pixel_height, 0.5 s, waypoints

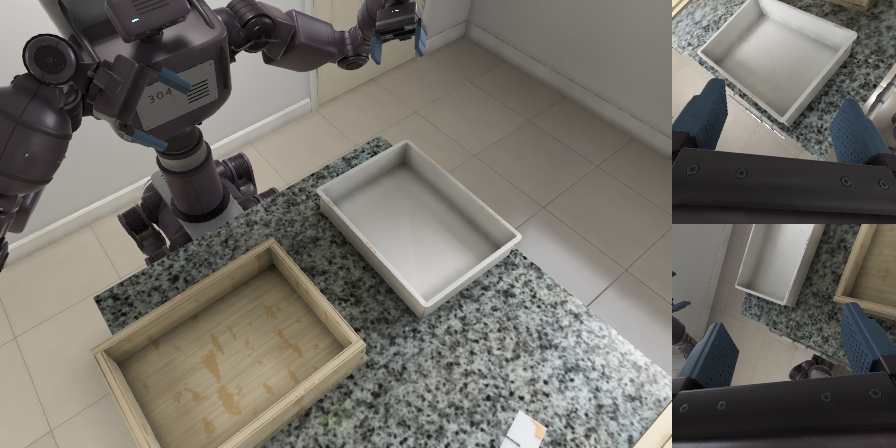R -271 508 592, 82 57 -3, -33 42 -85, 94. L 137 632 949, -9 43 -90, -88 39 27, 94. Camera 915, 0 81 59, 100 0 0

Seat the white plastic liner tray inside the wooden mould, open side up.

R180142346501500501500 L394074224501500501500
